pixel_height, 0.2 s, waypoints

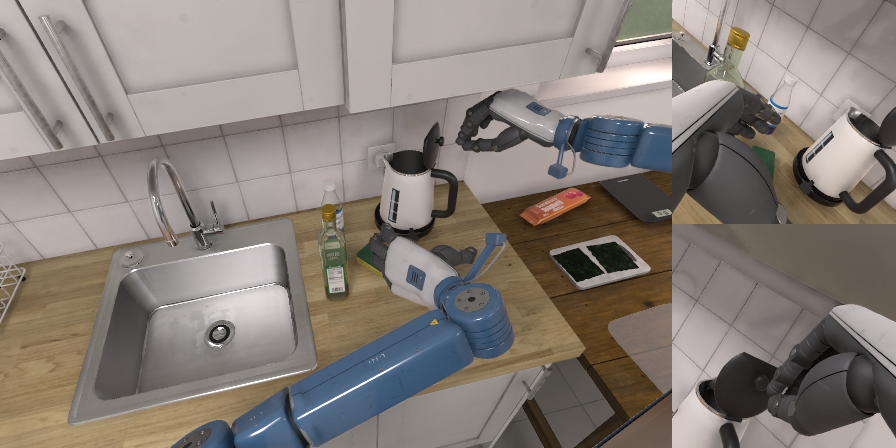R 267 502 762, -49 74 47, -47 -67 57, 0, tips 21 58 176, 30 74 178, 6 72 177, -18 74 173, -39 77 155. L 150 606 552, 35 50 79, 92 -1 -40, 136, tips 22 24 170, 30 -157 172, 5 -157 174, -18 -158 168, -39 -152 143. Camera 805, -5 70 71, 100 7 0

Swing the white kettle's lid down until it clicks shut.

R466140303500500500500t500502499i500498499r500501500l500501500 L427246201500507500500t501500500r500501501l499497498
